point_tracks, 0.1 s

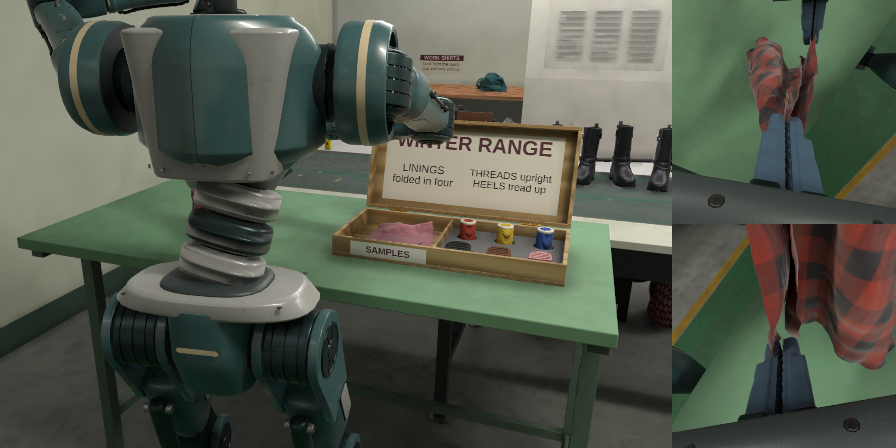R -213 -88 1390, -79 61 3, -21 -32 93, 2. L -275 -305 1355, 0 95 32, -8 31 -95, 2. Base. Camera 493, 0 -95 -31
0: (282.4, 150.9, 1.386)
1: (241.0, 185.1, 1.380)
2: (240.4, 182.6, 1.400)
10: (206.6, 27.1, 1.317)
11: (208.8, 84.8, 1.344)
12: (211.6, 83.8, 1.365)
base: (0.000, 0.000, 0.000)

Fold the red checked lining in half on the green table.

0: (283.2, 141.8, 1.360)
1: (244.0, 179.6, 1.363)
2: (243.8, 177.4, 1.381)
10: (200.4, 29.6, 1.311)
11: (204.1, 87.5, 1.340)
12: (204.2, 86.5, 1.359)
